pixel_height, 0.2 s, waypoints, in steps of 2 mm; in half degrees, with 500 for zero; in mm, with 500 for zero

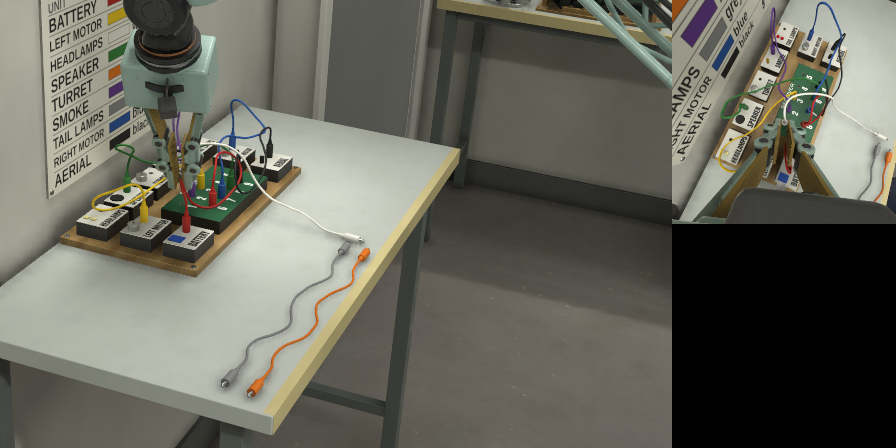R -182 698 1552, 4 92 39, 100 -1 -8, 10. Camera 1577, 3 44 90, 100 -8 0

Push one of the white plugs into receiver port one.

R179176435501500501490
